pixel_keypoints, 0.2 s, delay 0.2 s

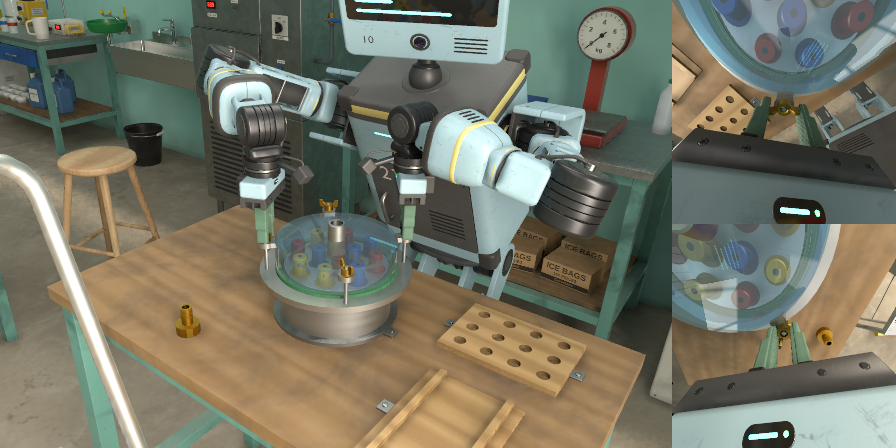R -132 18 1097, -1 90 43, -23 42 -88, 17. L 135 8 1130, -1 90 43, 0 -43 90, 36. Base. Camera 1522, 1 -90 -43

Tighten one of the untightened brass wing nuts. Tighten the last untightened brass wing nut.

R426423499444505502412521495 L573417499575494502560515498 B500500500
